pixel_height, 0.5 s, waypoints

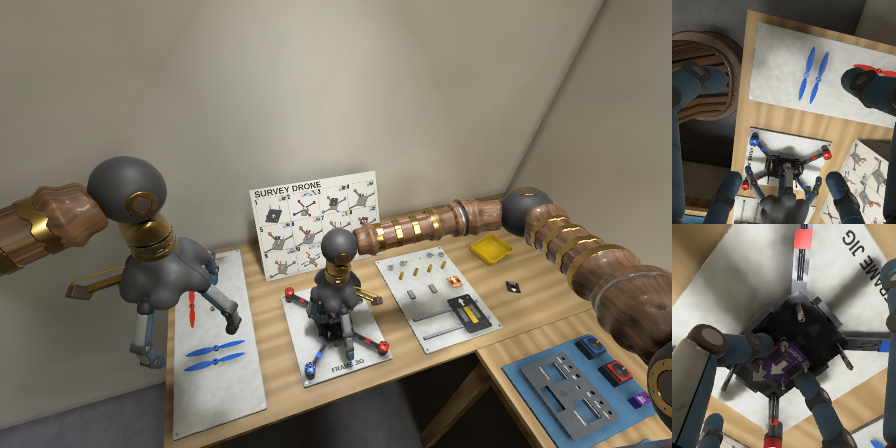R 40 799 490, 1 100 0, -94 1 -34, 38, tips 0 -28 178, 122 0 175, 0 29 178, -121 0 174. L -241 532 318, 0 100 0, -97 0 23, 150, tips 0 85 179, 85 0 179, 0 -85 179, -85 0 179. Base. Camera 852, 4 68 74, 100 -6 0

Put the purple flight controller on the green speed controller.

R333314053500500500506t500497500i500500500m500504500r500500500 L186314320500500500501t500500500i500500500m500500500r500500500 B500500500
